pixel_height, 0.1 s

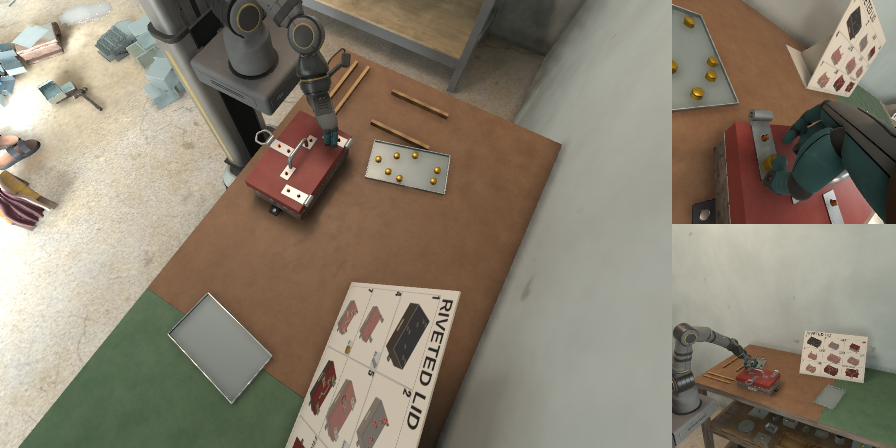R -21 619 445, 1 100 -1, 24 -2 -97, 9, tips 14 25 87, 14 56 91, 6 37 62. Base. Camera 702, -1 94 35, 100 1 0

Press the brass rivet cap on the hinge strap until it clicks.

R330137088500500500503t502498504i500500500m500500500 B500500500
